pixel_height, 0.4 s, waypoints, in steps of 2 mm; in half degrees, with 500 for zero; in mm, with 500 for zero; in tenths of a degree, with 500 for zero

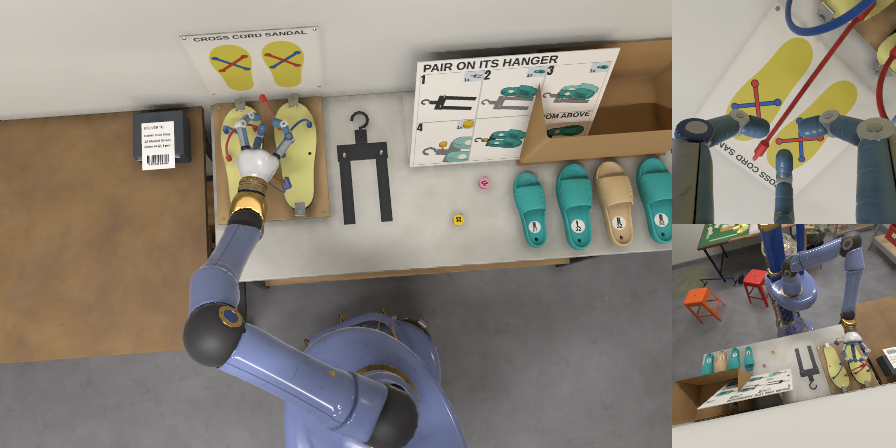R -158 1211 445, 12 18 98, -98 18 8, 32, tips 0 -24 133, 21 12 132, -21 12 133. Base. Camera 2160, -1 98 18, 100 1 0

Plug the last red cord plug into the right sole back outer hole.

R262102484515498509500t500500500i500500500m499500500 B500500500
